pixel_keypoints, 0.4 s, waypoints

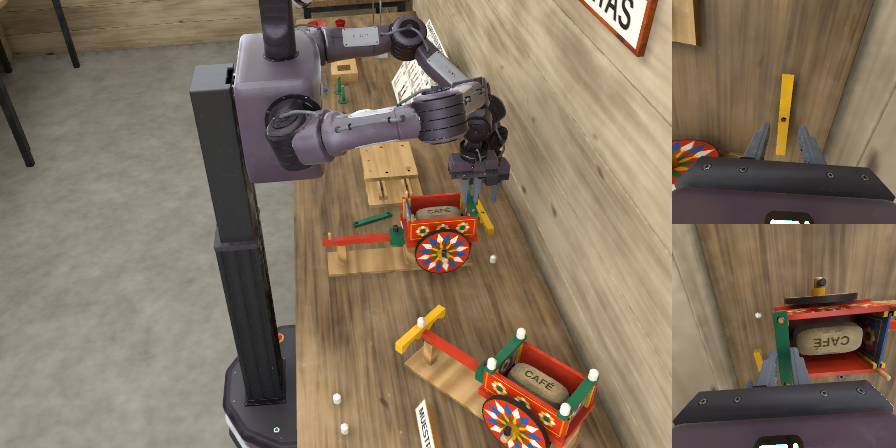R 334 -68 1609, 5 78 62, -100 8 -2, 17. L 414 -69 1799, 6 78 62, 99 -13 7, 40. Base. Camera 1153, -5 -78 -62

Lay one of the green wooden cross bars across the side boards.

R635401502636460502627461502 L650408500 B500500500
